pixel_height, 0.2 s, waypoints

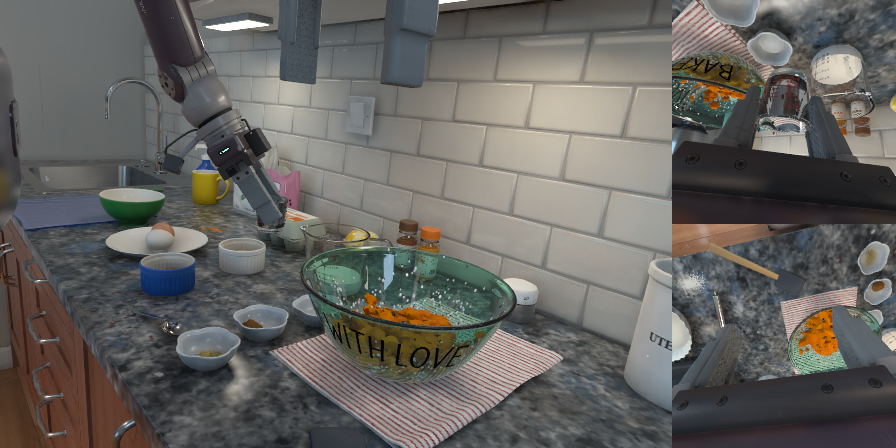R 4 -26 327, 0 100 0, -65 0 76, 94. L -82 159 676, 58 82 -1, 3 -1 100, 48. Camera 322, 2 25 97, 100 -8 0

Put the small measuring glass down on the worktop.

R344064348500500500500 L254223134499483500487
